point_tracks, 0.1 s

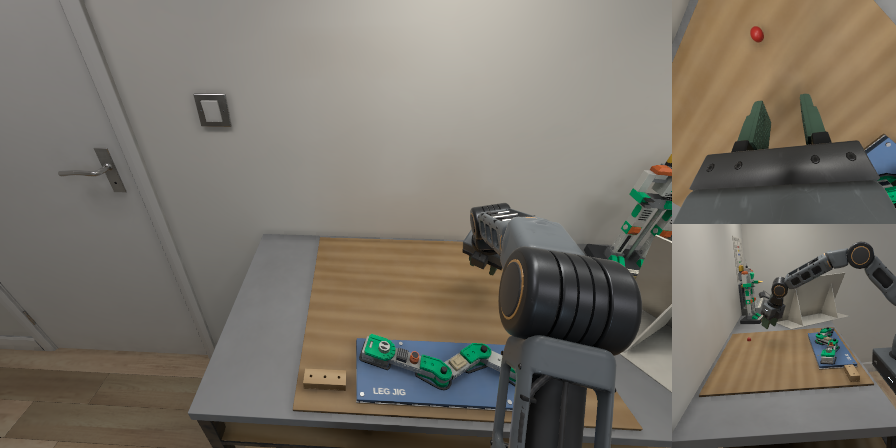R 383 100 774, 31 56 77, 72 39 -58, 39. Base. Camera 622, 0 -82 -57
0: (487.5, 237.3, 0.682)
1: (472.6, 256.5, 0.791)
2: (495.6, 267.2, 0.757)
base: (0.000, 0.000, 0.000)

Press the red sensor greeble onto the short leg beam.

0: (491.3, 226.5, 0.721)
1: (475.3, 245.3, 0.832)
2: (497.7, 254.4, 0.800)
